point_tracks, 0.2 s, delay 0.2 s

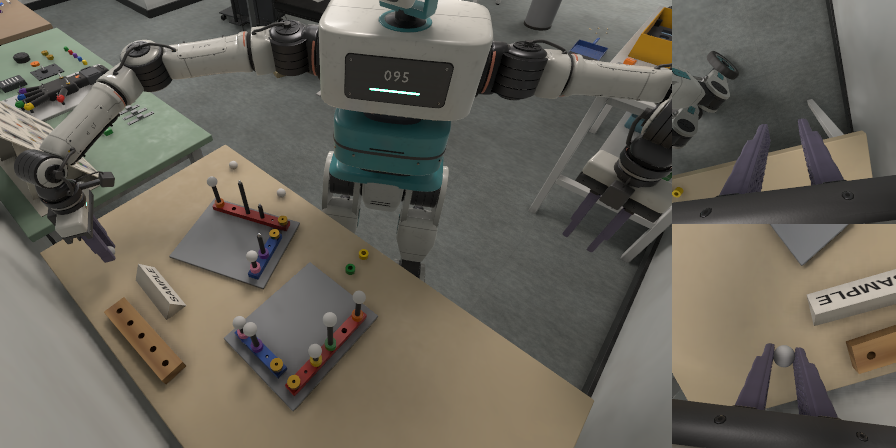R -538 64 884, 0 64 77, 36 72 -59, 25. L 477 25 726, 0 63 77, 66 58 -47, 37. Base. Camera 804, 0 -63 -77
0: (80.3, 217.2, 0.792)
1: (106.8, 243.0, 0.898)
2: (106.8, 257.6, 0.871)
10: (617.5, 192.7, 0.633)
11: (595.9, 244.9, 0.712)
12: (567.0, 227.2, 0.740)
base: (0.000, 0.000, 0.000)

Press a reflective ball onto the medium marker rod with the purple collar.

0: (115.7, 202.0, 0.764)
1: (139.2, 234.3, 0.863)
2: (139.7, 240.8, 0.851)
10: (617.4, 192.9, 0.633)
11: (595.9, 245.0, 0.713)
12: (567.0, 227.3, 0.740)
